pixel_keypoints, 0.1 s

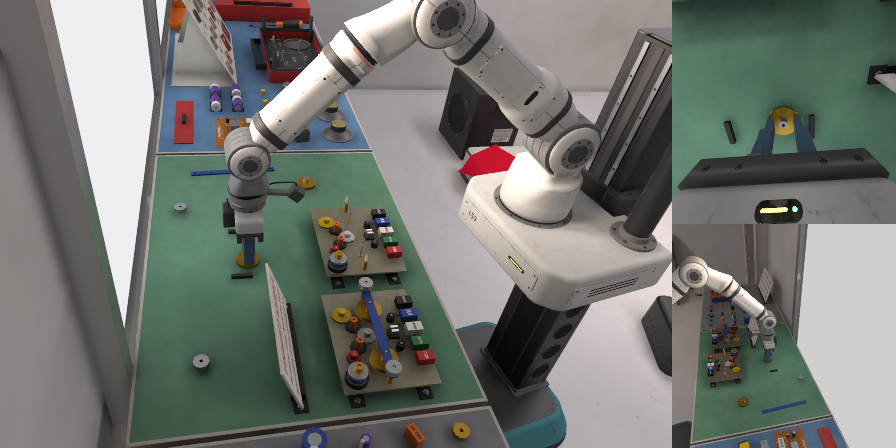R -169 54 1026, -10 77 64, 20 64 -74, 26. Base. Camera 730, 10 -77 -63

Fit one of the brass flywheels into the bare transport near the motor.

R411468501411530501413554501 B500500500
